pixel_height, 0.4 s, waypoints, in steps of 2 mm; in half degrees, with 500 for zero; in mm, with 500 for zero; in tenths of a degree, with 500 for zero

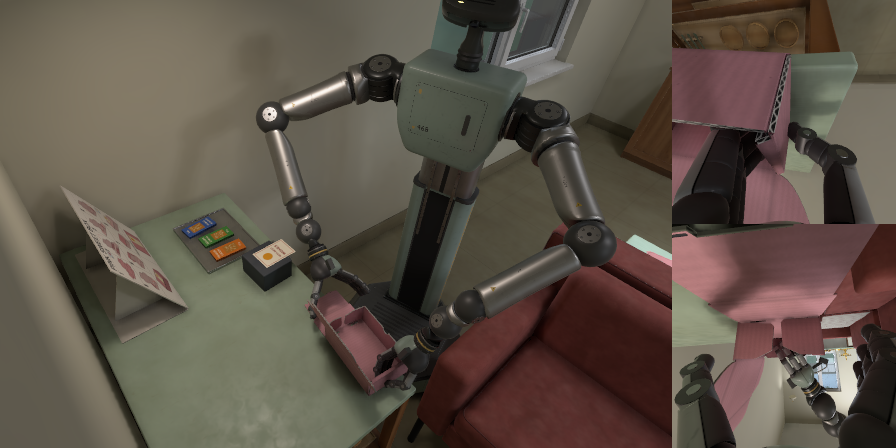R 79 984 779, 44 57 -70, 84 1 54, 126, tips 0 -89 136, 23 88 138, 0 88 138, -23 88 138. L 201 1014 566, -50 85 -17, 47 10 -88, 3, tips 0 11 143, 23 -11 144, 0 -10 145, -23 -9 145. Base. Camera 1824, 4 65 75, 100 -7 0

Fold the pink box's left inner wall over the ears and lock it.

R339305417500501500500t500500500i500500500m500500500r500500499 L386379402499500501497t500477487i500502502m500510496r500514492 B500500500
